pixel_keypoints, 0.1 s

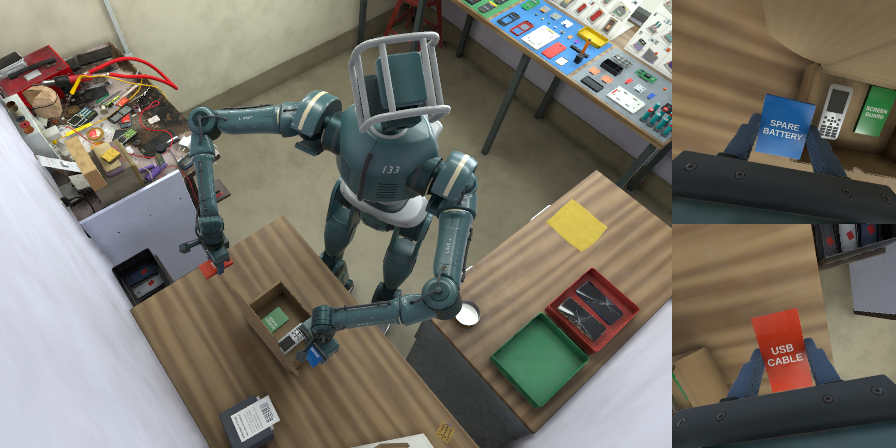R -381 127 1546, -13 59 80, -60 -69 41, 50. L -56 365 1401, -12 58 80, -64 -66 38, 57. Base. Camera 1503, 2 -52 -86

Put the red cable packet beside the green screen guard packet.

R385524497392565498382545496 L470643514459656511474683514 B500500500
